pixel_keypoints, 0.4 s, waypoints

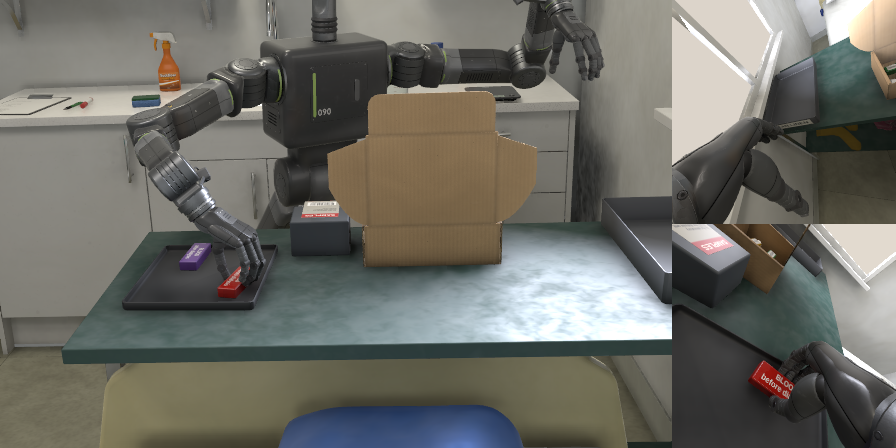R -181 96 1639, 4 95 32, 98 2 -19, 31, tips 16 22 124, 21 69 125, 4 68 126, -12 67 122, -28 65 109. L 541 -353 2027, 4 95 32, -45 -27 85, 96, tips 15 12 123, 21 -106 124, 4 -106 125, -13 -107 122, -28 -104 102. Base. Camera 628, -4 -95 -32

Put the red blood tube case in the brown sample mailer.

R398414488394507489412508488t499515497i500493499m500495498r500497499l500500500 L733193500714268500748277500 B500500500
